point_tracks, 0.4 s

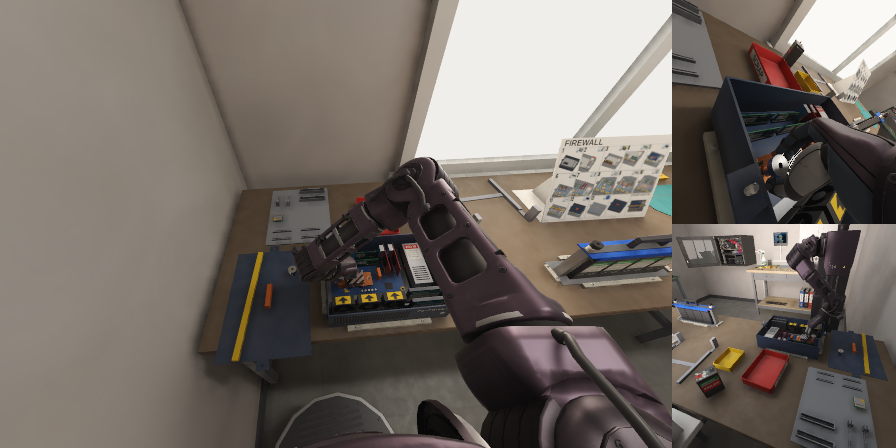R 15 149 671, 0 67 74, 77 -47 42, 29, tips 12 19 105, 20 60 105, 6 60 105, -9 34 55, -18 33 50. Base. Head -12 48. Camera 658, 0 -67 -74
0: (340.8, 250.5, 0.582)
1: (333.6, 279.3, 0.661)
2: (346.4, 269.8, 0.682)
3: (0.012, 0.019, 0.105)
4: (0.020, 0.060, 0.105)
5: (0.006, 0.060, 0.105)
6: (-0.009, 0.034, 0.055)
7: (-0.018, 0.033, 0.050)
base: (0.000, 0.000, 0.000)
head: (-0.211, 0.837)

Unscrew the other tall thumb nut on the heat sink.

0: (340.6, 250.3, 0.582)
1: (336.4, 276.9, 0.666)
2: (343.2, 271.8, 0.676)
3: (0.012, 0.025, 0.105)
4: (0.020, 0.054, 0.106)
5: (0.006, 0.055, 0.105)
6: (-0.009, 0.034, 0.056)
7: (-0.018, 0.032, 0.049)
